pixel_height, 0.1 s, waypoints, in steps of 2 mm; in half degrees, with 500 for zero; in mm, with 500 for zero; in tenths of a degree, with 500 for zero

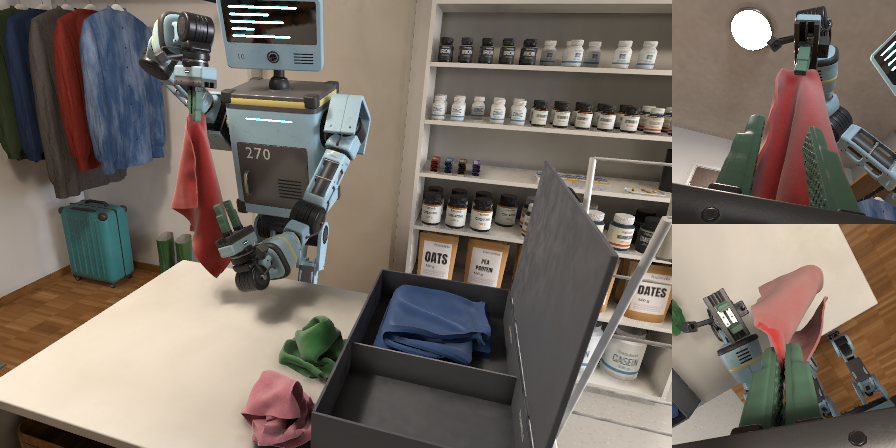R -358 144 1157, -6 99 -8, -80 0 60, 4. L -282 366 1093, -36 -92 15, 38 0 93, 31. Base. Camera 1467, 1 35 94, 100 -4 0

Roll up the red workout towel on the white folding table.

R194115661500499500496 L219205552501501501500 B500500500
